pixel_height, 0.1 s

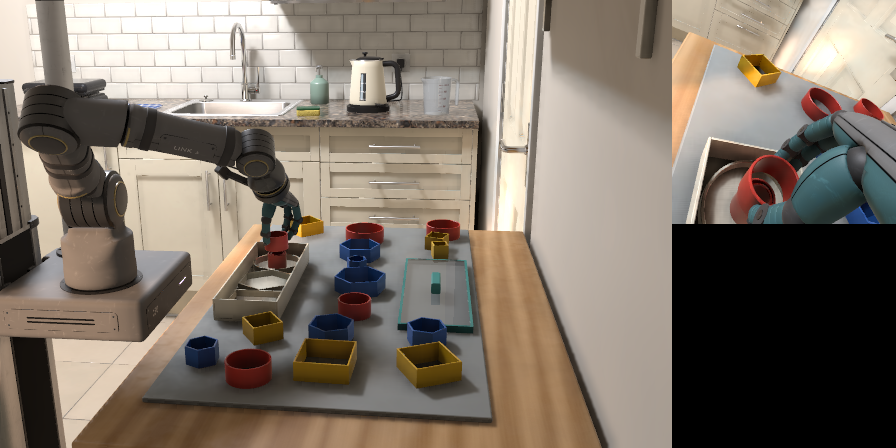R -115 411 1317, -19 97 15, 61 0 79, 38, tips 13 14 104, 18 65 105, 3 64 105. Base. Camera 487, 0 28 96, 100 1 0

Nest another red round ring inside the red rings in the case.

R276238068501500502485t500508499i500495499m500497499 B500500500
